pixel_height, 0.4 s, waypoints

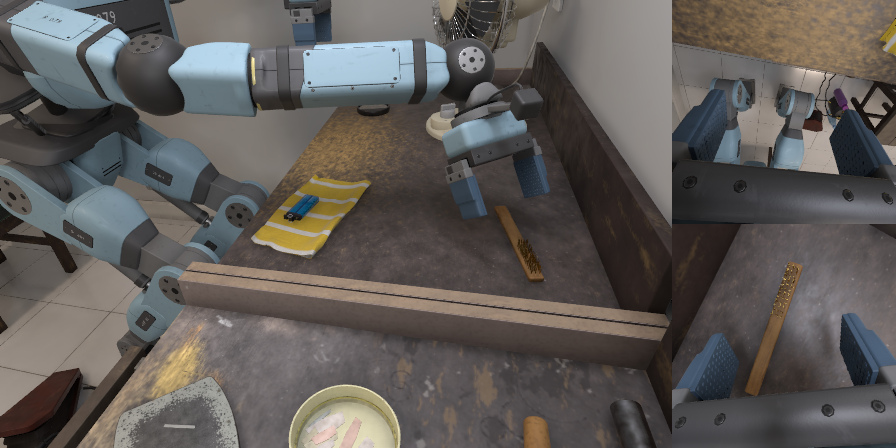R 197 287 475, 25 82 -52, -91 0 -42, 93. L -53 145 875, 0 100 0, -25 0 -97, 94. Camera 357, -4 55 84, 100 8 0

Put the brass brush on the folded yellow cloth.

R497219028500501500500 L314039211
